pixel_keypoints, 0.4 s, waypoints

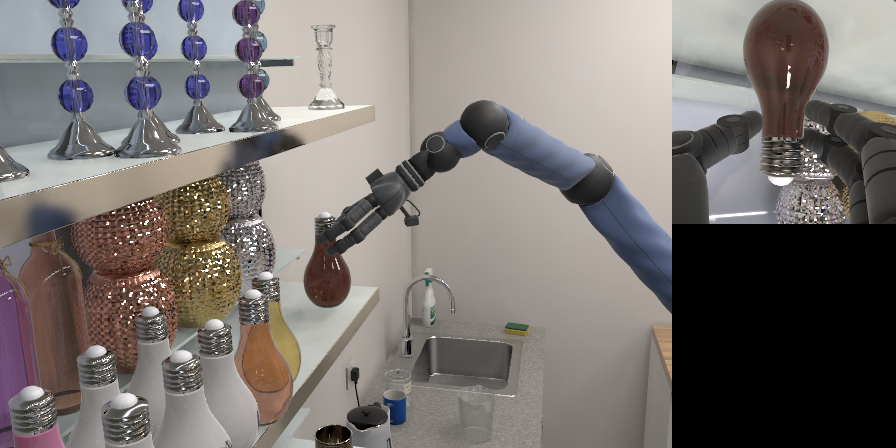R -8 26 1331, -78 61 12, 2 22 -98, 36, tips 0 -31 176, 15 28 178, -15 27 178. Camera 480, -4 -97 -22

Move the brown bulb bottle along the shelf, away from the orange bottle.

R548457552502507550502514563t500511497i500490498m500491498
